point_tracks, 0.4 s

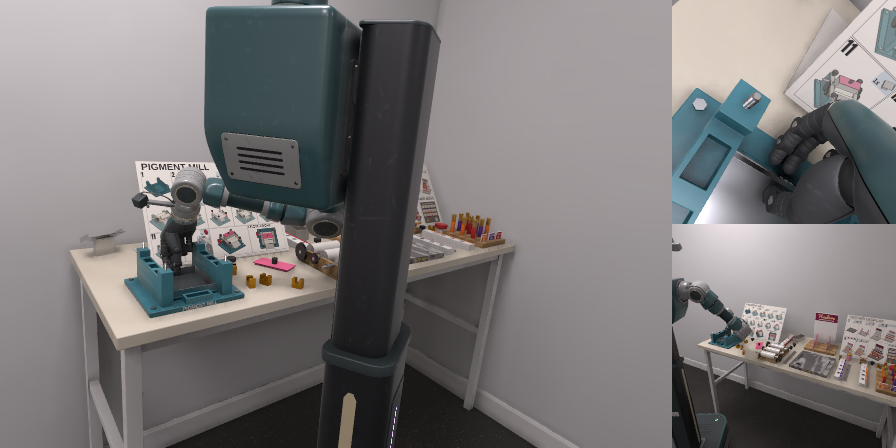R -397 110 1004, 5 100 6, -63 -2 78, 19, tips 15 30 124, 24 63 125, 6 63 125, -10 41 66, -21 39 63. Base. Camera 1213, 9 -97 -24
0: (169.7, 218.9, 0.996)
1: (176.1, 268.4, 0.989)
2: (171.1, 266.8, 1.019)
3: (0.015, 0.030, 0.124)
4: (0.024, 0.063, 0.125)
5: (0.006, 0.063, 0.125)
6: (-0.010, 0.041, 0.066)
7: (-0.021, 0.039, 0.063)
base: (0.000, 0.000, 0.000)

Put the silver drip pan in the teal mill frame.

0: (170.3, 209.3, 0.992)
1: (176.5, 258.9, 0.984)
2: (171.5, 257.6, 1.015)
4: (0.024, 0.064, 0.125)
6: (-0.010, 0.040, 0.066)
7: (-0.021, 0.038, 0.065)
